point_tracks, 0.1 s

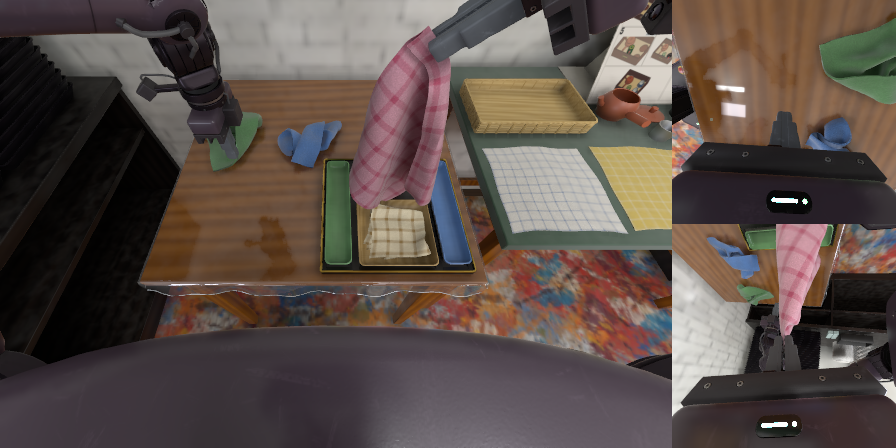R 104 -175 255, -70 15 70, -9 95 -29, 2. L -218 -151 557, 0 50 87, 1 -87 50, 0. Base. Head 0 60. Camera 1249, 0 -50 -87
0: (627.1, -77.1, 0.172)
1: (443.1, 31.4, 0.258)
2: (443.9, 48.6, 0.252)
10: (207.1, 98.9, 0.453)
11: (231.9, 147.2, 0.562)
12: (229.9, 154.2, 0.552)
base: (0.000, 0.000, 0.000)
head: (0.000, 1.046)

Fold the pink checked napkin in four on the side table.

0: (625.9, -76.6, 0.172)
1: (442.9, 30.8, 0.259)
2: (443.7, 49.1, 0.252)
10: (207.4, 98.9, 0.454)
11: (232.1, 147.1, 0.563)
12: (230.1, 154.1, 0.553)
base: (-0.001, 0.051, 0.002)
